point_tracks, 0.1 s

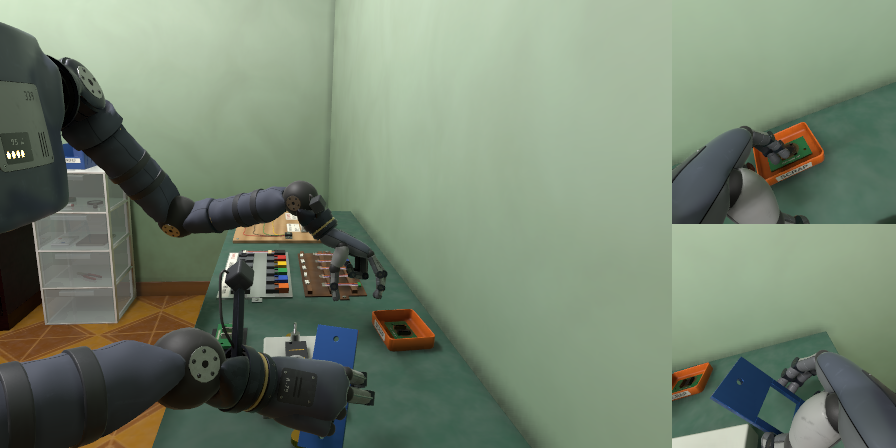R -8 209 587, 15 40 90, 98 9 -20, 51, tips 15 13 124, 24 78 126, 6 78 125, -10 42 56, -22 41 51. L 42 138 909, 4 99 -10, -98 2 -20, 68, tips 15 -5 125, 24 -88 126, 7 -89 125, -10 -40 66, -21 -39 59. Base. Camera 446, 4 -97 -24
0: (311.1, 375.1, 0.479)
1: (302.9, 380.2, 0.594)
2: (356.1, 388.7, 0.580)
3: (0.015, 0.013, 0.124)
4: (0.024, 0.078, 0.126)
5: (0.006, 0.078, 0.125)
6: (-0.010, 0.042, 0.056)
7: (-0.022, 0.041, 0.051)
10: (353.2, 232.2, 0.920)
11: (334.3, 293.2, 0.900)
12: (377.3, 290.9, 0.918)
13: (0.015, -0.005, 0.125)
14: (0.024, -0.088, 0.126)
15: (0.007, -0.089, 0.125)
16: (-0.010, -0.040, 0.066)
17: (-0.021, -0.039, 0.059)
base: (0.000, 0.000, 0.000)

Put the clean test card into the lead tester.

0: (311.1, 375.0, 0.479)
1: (308.4, 381.0, 0.592)
2: (350.4, 387.8, 0.581)
3: (0.017, 0.036, 0.120)
4: (0.023, 0.067, 0.124)
5: (0.006, 0.067, 0.122)
6: (-0.010, 0.042, 0.057)
7: (-0.021, 0.041, 0.051)
10: (329.9, 233.1, 0.902)
11: (308.8, 294.8, 0.890)
12: (352.9, 293.0, 0.906)
14: (0.024, -0.089, 0.126)
